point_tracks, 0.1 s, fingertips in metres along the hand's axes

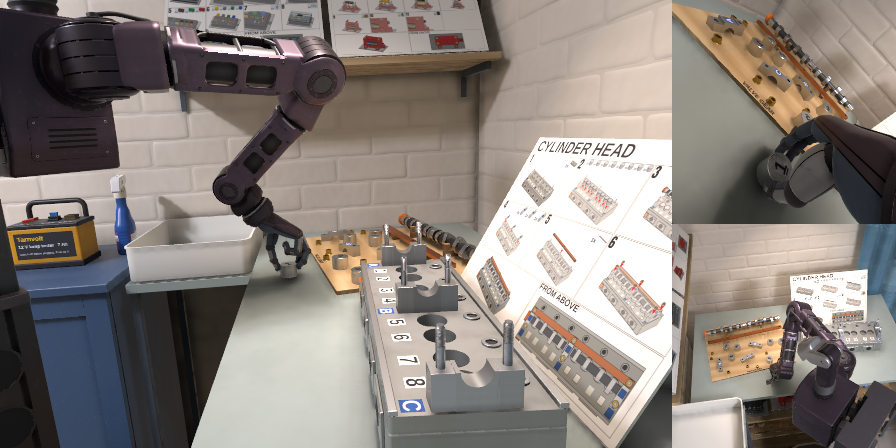R -100 84 907, 5 98 21, 94 -11 32, 29, tips 13 19 104, 20 60 105, 5 60 105, -8 34 53, -18 33 48. Base. Camera 294, -5 -98 -21
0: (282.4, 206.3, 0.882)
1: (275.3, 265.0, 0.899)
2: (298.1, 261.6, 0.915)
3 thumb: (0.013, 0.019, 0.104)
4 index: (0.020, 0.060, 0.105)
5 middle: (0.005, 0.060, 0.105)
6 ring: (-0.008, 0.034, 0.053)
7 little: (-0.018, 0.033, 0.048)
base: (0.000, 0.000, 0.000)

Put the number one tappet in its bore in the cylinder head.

0: (282.5, 192.5, 0.873)
1: (278.8, 251.4, 0.893)
2: (294.8, 249.3, 0.903)
3 thumb: (0.014, 0.033, 0.101)
4 index: (0.019, 0.053, 0.104)
5 middle: (0.005, 0.052, 0.103)
6 ring: (-0.008, 0.034, 0.051)
7 little: (-0.017, 0.033, 0.046)
